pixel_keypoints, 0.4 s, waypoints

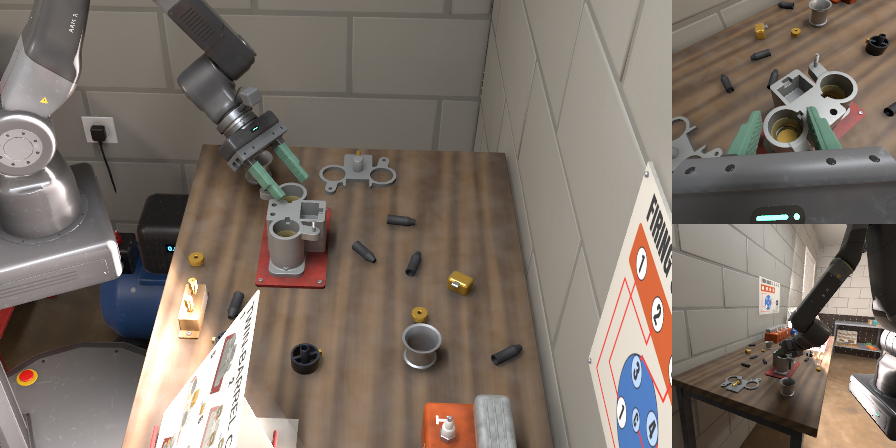R -79 -68 1469, 64 77 1, -62 53 -59, 52. Base. Camera 1028, 0 -75 -67

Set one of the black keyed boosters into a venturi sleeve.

R401363473457437467427466471 B500500500
